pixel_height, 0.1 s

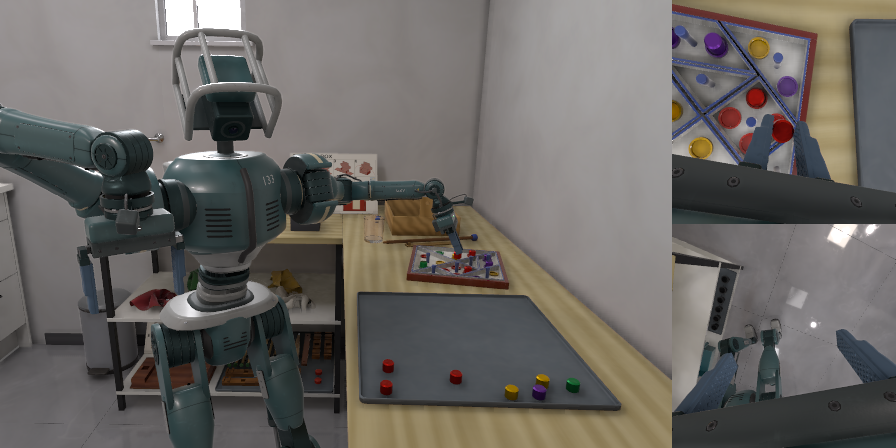R -290 291 662, 0 100 0, -82 0 -57, 110. L 396 476 1463, 40 91 -13, -29 -1 -96, 24. Base. Camera 583, 0 26 96, 100 -1 0

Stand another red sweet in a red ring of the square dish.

R137294291 L456247095501500500499 B500500500
